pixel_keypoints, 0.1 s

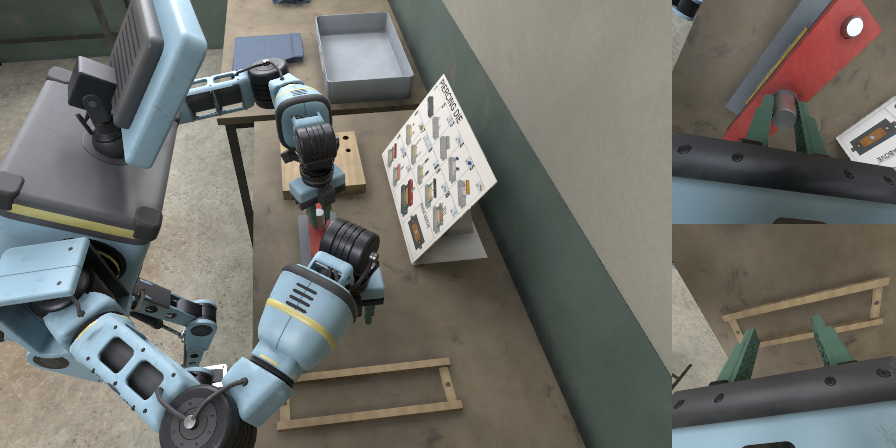R 23 172 858, 1 67 75, 99 -9 6, 60. L -37 -15 1061, 1 67 75, 83 -42 37, 24. Base. Camera 1757, -1 -67 -75

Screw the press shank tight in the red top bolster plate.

R512583500 L480430501490477508473501494 B500500500
